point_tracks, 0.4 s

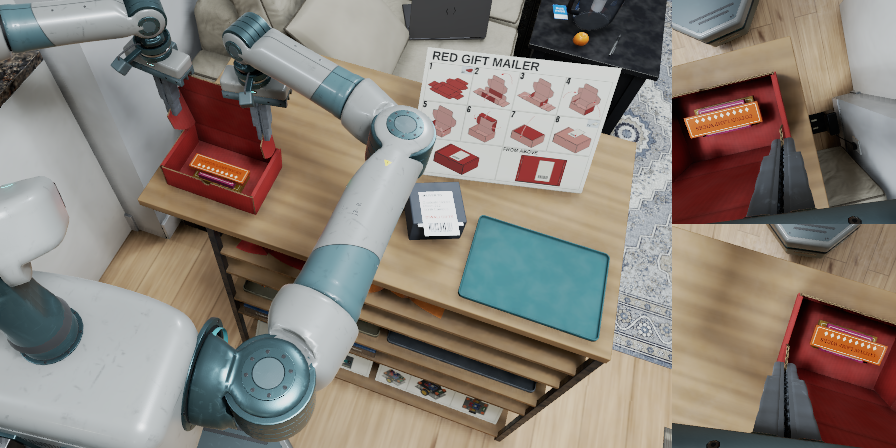R -153 -195 1241, 1 51 86, -98 -18 11, 2. L -357 -257 1277, -3 49 87, -90 -40 19, 2. Base. Camera 2003, 3 -52 -85
0: (256.8, 92.9, 1.138)
1: (268.6, 133.0, 1.240)
2: (258.8, 131.3, 1.243)
10: (160.2, 67.0, 1.172)
11: (168.6, 104.8, 1.279)
12: (177.0, 108.3, 1.275)
base: (0.000, 0.000, 0.000)

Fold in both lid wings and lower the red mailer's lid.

0: (244.4, 124.2, 1.131)
1: (260.3, 149.1, 1.246)
2: (252.0, 145.4, 1.249)
10: (149.3, 96.0, 1.163)
11: (166.8, 121.1, 1.279)
12: (175.3, 122.4, 1.276)
